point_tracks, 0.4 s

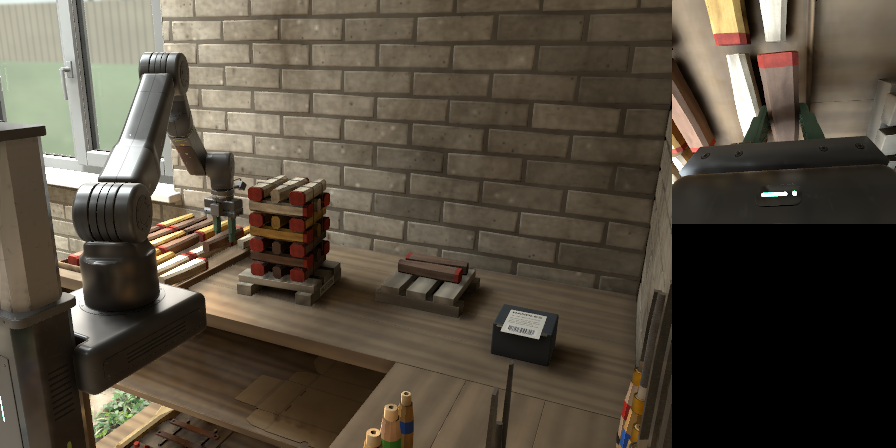R -339 39 1768, -1 96 29, 91 13 -40, 39. Base. Camera 625, 1 -96 -29
0: (222.2, 197.8, 1.733)
1: (216.2, 234.5, 1.780)
2: (232.2, 237.2, 1.756)
base: (0.000, 0.000, 0.000)

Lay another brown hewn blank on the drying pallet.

0: (227.4, 166.5, 1.691)
1: (222.4, 205.5, 1.732)
2: (236.5, 206.7, 1.720)
